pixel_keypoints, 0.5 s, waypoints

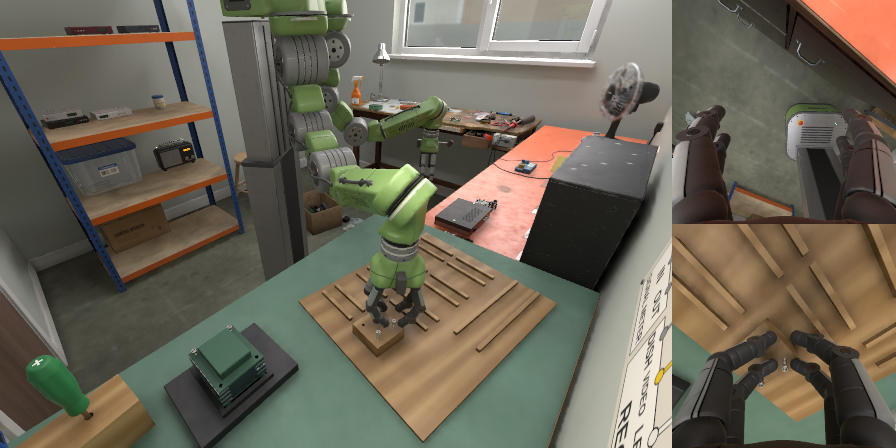R 108 171 599, 3 84 54, 100 -1 -4, 14, tips 19 -15 146, 18 15 147, -18 15 147, -18 -15 146. L 380 -223 1325, 3 84 54, -21 53 -82, 126, tips 18 74 147, 18 -74 147, -18 -74 147, -18 74 147. Base. Camera 1378, -3 -84 -54

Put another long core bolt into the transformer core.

R560561504548633502562634503t500504500i500495500m500495500r500504500 L592379500 B500500500
